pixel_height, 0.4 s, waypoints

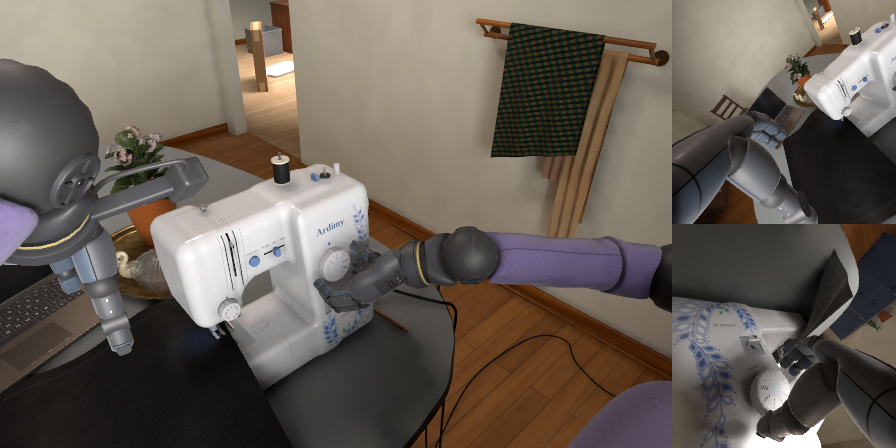R -7 457 586, -64 8 77, -64 50 -58, 65, tips 17 1 106, 26 82 107, 7 82 107. L -202 259 295, 0 100 0, 64 0 -77, 83, tips 17 11 104, 26 -92 107, 7 -92 107. Camera 643, -2 54 84, 100 3 0

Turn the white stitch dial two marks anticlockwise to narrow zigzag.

R338265186500500500503t500497500i500500500m500501500 L097302385500500500500
